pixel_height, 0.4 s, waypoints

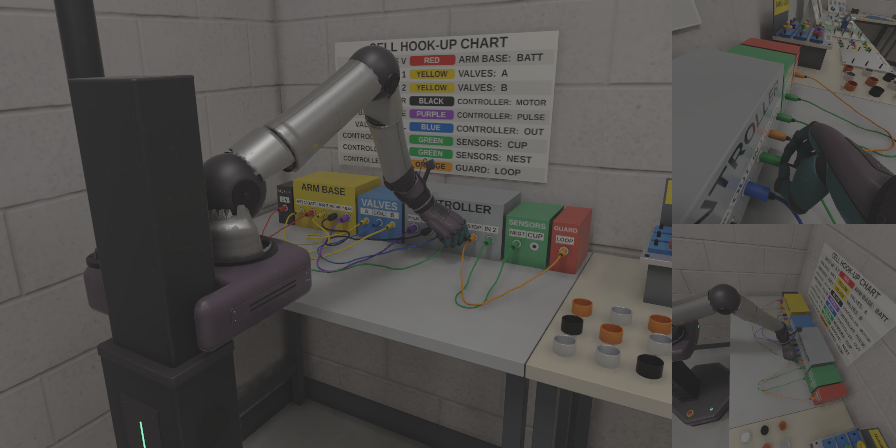R 281 464 1312, 20 87 45, 80 12 -59, 0, tips 17 38 105, 19 55 109, 7 43 68, -10 40 60, -21 39 54. Base. Camera 509, -1 29 96, 100 4 0

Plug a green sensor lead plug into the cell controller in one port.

R452240045500500500501t502511494i503485490m500500497r500501497l500501498 B500500500
